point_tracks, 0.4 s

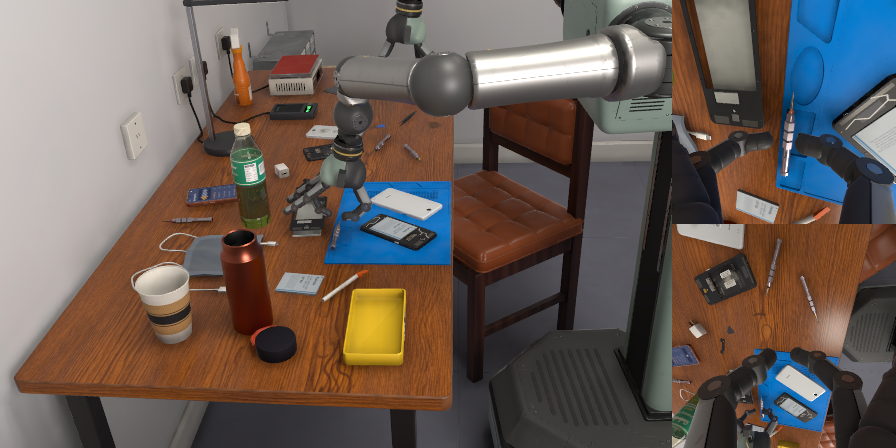R 150 -346 1702, -9 86 50, 100 10 0, 13, tips 0 -17 145, 23 102 129, 0 14 147, -23 102 129. L 0 -12 1507, -14 85 51, 98 19 -4, 19, tips 0 19 129, 23 -103 129, 0 -18 130, -23 -101 131. Base. Camera 770, -8 -87 -49
0: (405.7, 25.0, 1.642)
1: (391.7, 75.2, 1.702)
2: (405.7, 76.6, 1.702)
3: (0.000, -0.017, 0.145)
4: (0.023, 0.102, 0.129)
5: (0.000, 0.014, 0.147)
6: (-0.023, 0.102, 0.129)
10: (343.5, 166.1, 1.446)
11: (344.5, 219.0, 1.506)
12: (326.0, 215.5, 1.508)
13: (0.000, 0.019, 0.129)
14: (0.023, -0.103, 0.129)
15: (0.000, -0.018, 0.130)
16: (-0.023, -0.101, 0.131)
base: (0.000, 0.000, 0.000)

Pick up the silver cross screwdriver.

0: (405.5, 25.3, 1.642)
1: (391.6, 75.5, 1.703)
2: (405.6, 76.9, 1.703)
3: (0.000, -0.017, 0.146)
10: (344.1, 170.4, 1.451)
11: (345.4, 223.0, 1.512)
12: (327.0, 219.5, 1.514)
14: (0.023, -0.104, 0.129)
16: (-0.023, -0.104, 0.128)
